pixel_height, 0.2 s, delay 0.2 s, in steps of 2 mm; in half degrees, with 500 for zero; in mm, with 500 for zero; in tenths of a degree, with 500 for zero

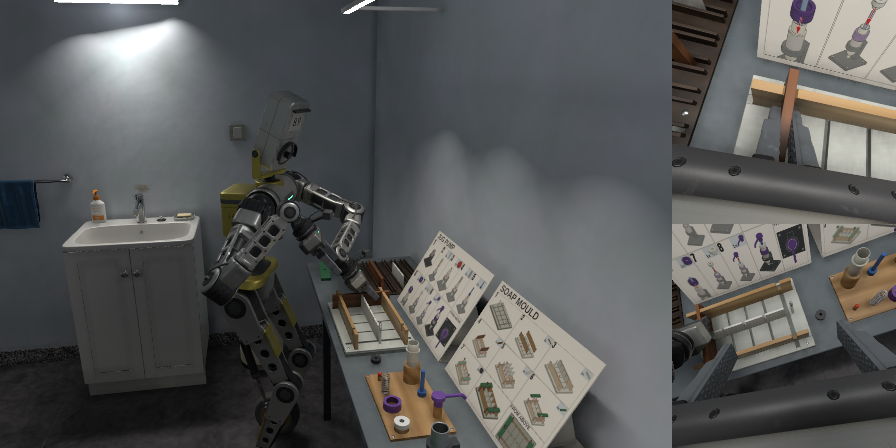R -2 540 1378, 64 77 4, 6 0 -100, 110. L 136 764 1639, 66 74 12, 17 0 -98, 9. Base. Camera 1620, 0 29 96, 100 0 0

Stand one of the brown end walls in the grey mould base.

R335262540500500500460 L374295427500500500521 B500500500
